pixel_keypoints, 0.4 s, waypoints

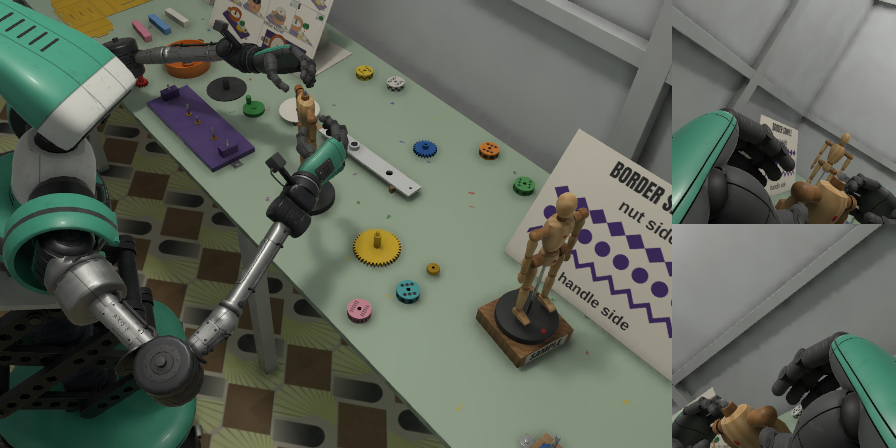R -42 -188 1326, -26 -64 72, 92 -39 -1, 29, tips 15 25 125, 21 68 125, 4 69 125, -12 70 121, -27 71 109. L -88 -301 1430, 33 76 -56, -87 47 12, 29, tips 15 -25 124, 21 -69 125, 4 -69 125, -13 -68 122, -28 -71 109. Base. Camera 1126, 0 -67 -74

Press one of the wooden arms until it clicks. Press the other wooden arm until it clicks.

R492406503469358502485348503t500508500i500491500m500491500r500491500l500491500 L443236498451295497466281499t500492500i500507500m500507500r500511500l500509500
